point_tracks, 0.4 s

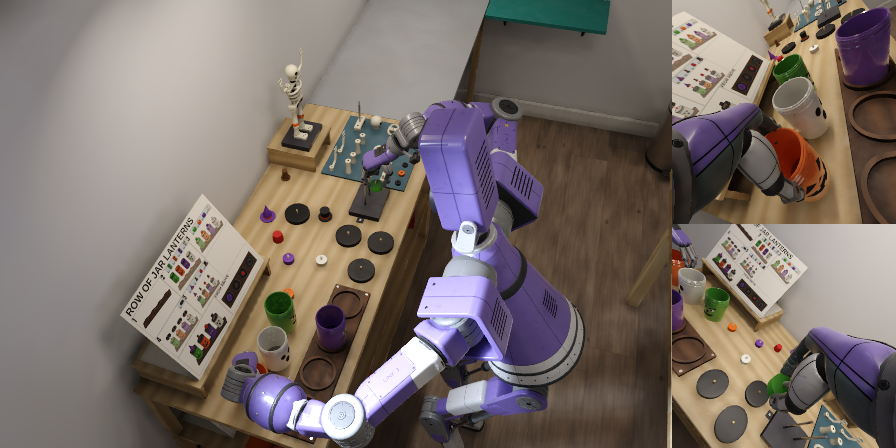R 117 -118 1714, 5 64 77, -100 2 6, 19, tips 15 23 125, 16 68 125, 6 45 63, -10 43 56. L -217 415 1561, 6 64 76, 17 75 -64, 76, tips 15 -3 125, 21 -97 127, 4 -92 125, -12 -92 122. Base. Camera 1552, -6 -64 -77
0: (374.9, 152.8, 1.622)
1: (381.6, 182.5, 1.713)
2: (368.4, 182.8, 1.715)
3: (0.015, 0.023, 0.125)
4: (0.016, 0.068, 0.125)
5: (0.006, 0.045, 0.063)
6: (-0.010, 0.043, 0.056)
10: (246.0, 357.0, 1.470)
11: (255.5, 394.8, 1.530)
12: (252.4, 361.8, 1.592)
13: (0.015, -0.003, 0.125)
14: (0.021, -0.097, 0.127)
15: (0.004, -0.092, 0.125)
16: (-0.012, -0.092, 0.122)
base: (0.000, 0.000, 0.000)

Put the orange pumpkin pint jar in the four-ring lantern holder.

0: (374.9, 152.8, 1.622)
1: (379.0, 182.6, 1.714)
2: (370.9, 182.7, 1.715)
3: (0.016, 0.036, 0.122)
4: (0.017, 0.056, 0.122)
6: (-0.010, 0.042, 0.056)
10: (250.9, 353.9, 1.454)
11: (260.7, 389.5, 1.519)
12: (256.7, 361.7, 1.571)
13: (0.016, -0.034, 0.123)
14: (0.020, -0.083, 0.129)
15: (0.004, -0.079, 0.124)
